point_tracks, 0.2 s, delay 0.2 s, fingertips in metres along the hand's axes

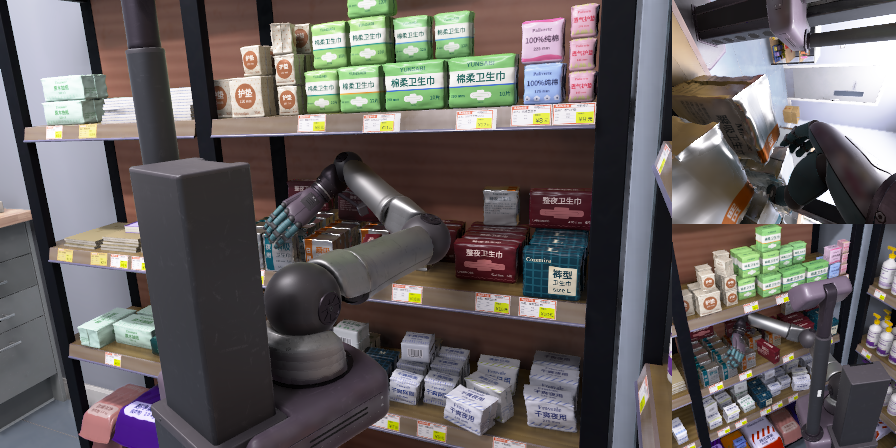R -129 34 1336, -60 63 49, -41 29 -87, 56, tips 15 11 124, 21 82 126, 4 83 125, -12 84 121, -28 85 109. Base. Camera 1330, -7 -97 -25
0: (310.7, 205.5, 1.277)
1: (290.1, 232.1, 1.369)
2: (274.9, 241.9, 1.303)
3 thumb: (0.015, 0.011, 0.124)
4 index: (0.021, 0.082, 0.126)
5 middle: (0.004, 0.083, 0.125)
6 ring: (-0.012, 0.084, 0.121)
7 little: (-0.028, 0.085, 0.109)
base: (0.000, 0.000, 0.000)

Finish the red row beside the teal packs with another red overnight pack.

0: (310.6, 193.8, 1.268)
1: (291.5, 220.7, 1.367)
2: (273.4, 231.3, 1.291)
3 thumb: (0.015, 0.005, 0.124)
4 index: (0.021, 0.089, 0.126)
5 middle: (0.004, 0.089, 0.125)
6 ring: (-0.012, 0.090, 0.121)
7 little: (-0.027, 0.089, 0.109)
